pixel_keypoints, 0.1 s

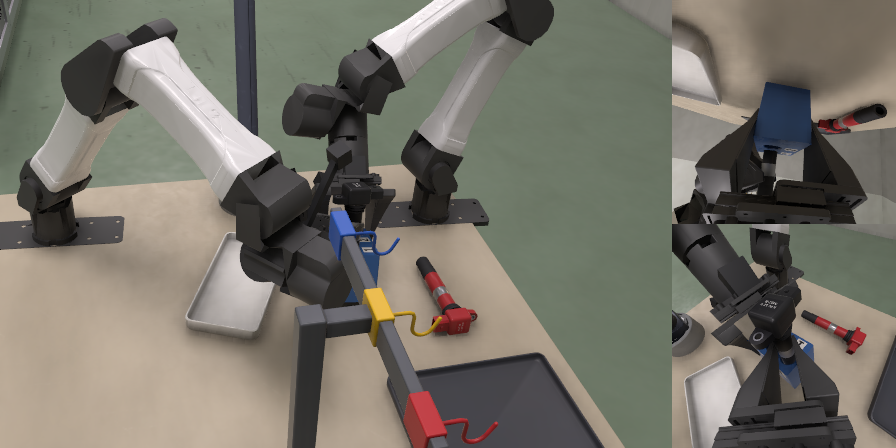R 20 2 938, 47 5 88, 84 27 -46, 21. L 14 32 1033, 3 99 -15, 99 0 17, 60. Camera 685, 7 -80 -59

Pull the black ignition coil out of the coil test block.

R467478489501483489521492495 L504412498529530495481530496
